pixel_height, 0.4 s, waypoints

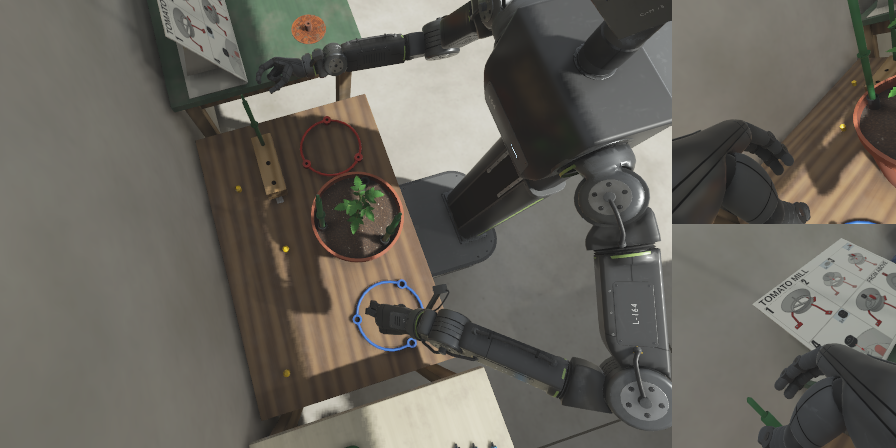R -198 915 622, -65 15 -75, -76 -2 65, 36, tips 12 15 104, 20 64 105, 5 64 105, -8 34 56, -18 33 50. L 113 921 21, -4 98 19, 100 5 -5, 36, tips 12 -15 105, 20 -64 105, 5 -63 105, -8 -34 56, -18 -33 50. Base. Camera 1267, -1 97 24, 100 1 0

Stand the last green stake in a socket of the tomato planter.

R261100283488524510500t500500500r500500500l500500500 L383315339478515497499t500500499r500500500l500500499 B500500500
